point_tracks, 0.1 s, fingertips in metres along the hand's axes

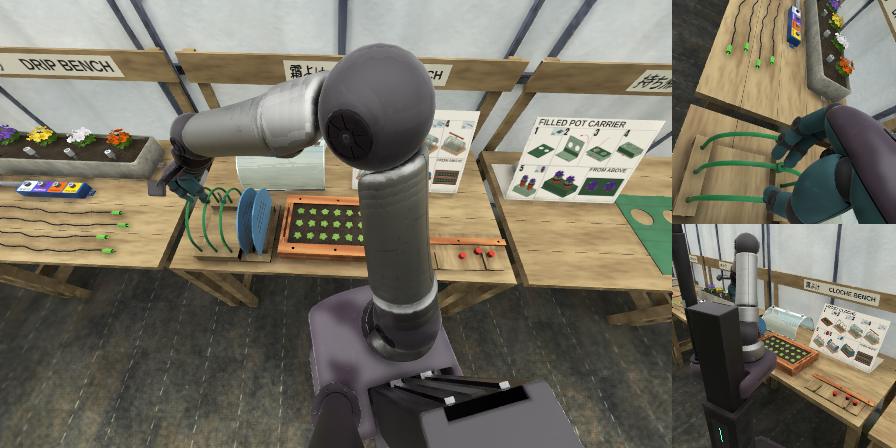R -352 -68 615, 1 51 86, -93 -30 19, 26, tips 15 27 124, 24 67 125, 6 67 125, -10 40 66, -21 39 60. Base. Camera 787, 0 -51 -86
0: (166.8, 161.3, 0.512)
1: (202.8, 198.5, 0.611)
2: (187.9, 193.4, 0.620)
3 thumb: (0.015, 0.027, 0.124)
4 index: (0.024, 0.067, 0.125)
5 middle: (0.006, 0.067, 0.125)
6 ring: (-0.010, 0.040, 0.066)
7 little: (-0.021, 0.039, 0.060)
base: (0.000, 0.000, 0.000)

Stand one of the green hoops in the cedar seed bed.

0: (181.1, 151.6, 0.542)
1: (214.1, 187.3, 0.643)
2: (197.2, 185.1, 0.647)
3 thumb: (0.015, 0.026, 0.124)
4 index: (0.024, 0.068, 0.125)
5 middle: (0.006, 0.068, 0.125)
6 ring: (-0.011, 0.040, 0.066)
